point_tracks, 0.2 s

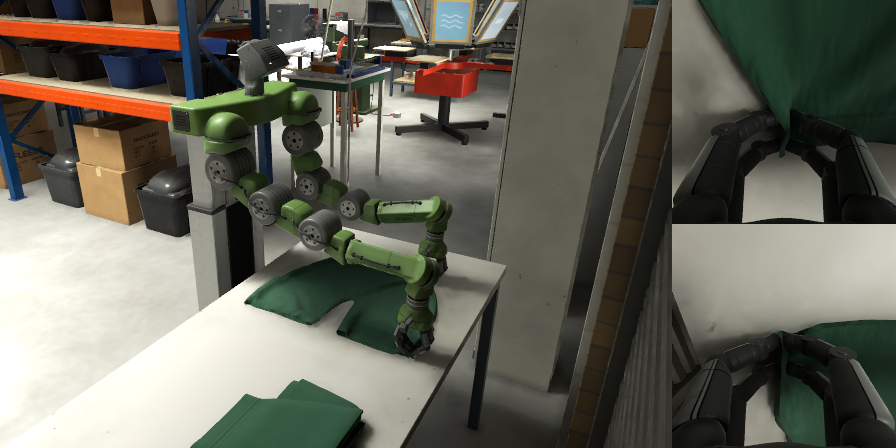R 210 349 1511, -4 90 42, -86 -24 44, 0, tips 19 -10 142, 18 5 140, -18 8 141, -18 -8 141. L 322 184 1881, -4 91 42, -87 -24 44, 0, tips 18 10 142, 18 -6 140, -18 -8 141, -18 8 141. Base. Camera 1702, 1 -91 -41
0: (415.3, 313.1, 1.460)
1: (414.4, 350.5, 1.507)
2: (407.7, 348.0, 1.515)
3: (0.019, -0.010, 0.142)
4: (0.018, 0.005, 0.140)
5: (-0.018, 0.008, 0.141)
6: (-0.018, -0.008, 0.141)
10: (432.5, 245.5, 1.831)
11: (425.9, 275.7, 1.885)
12: (431.4, 277.4, 1.876)
13: (0.018, 0.010, 0.142)
14: (0.018, -0.006, 0.140)
15: (-0.018, -0.008, 0.141)
16: (-0.018, 0.008, 0.141)
base: (0.000, 0.000, 0.000)

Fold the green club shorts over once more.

0: (415.4, 314.0, 1.462)
1: (414.4, 351.4, 1.508)
2: (407.7, 348.9, 1.517)
3: (0.019, 0.000, 0.139)
4: (0.018, -0.008, 0.135)
5: (-0.018, -0.009, 0.135)
6: (-0.018, 0.008, 0.135)
10: (432.2, 246.0, 1.832)
11: (425.7, 276.2, 1.887)
12: (431.2, 277.8, 1.878)
13: (0.018, 0.000, 0.139)
14: (0.018, 0.008, 0.135)
15: (-0.018, 0.008, 0.135)
16: (-0.018, -0.009, 0.135)
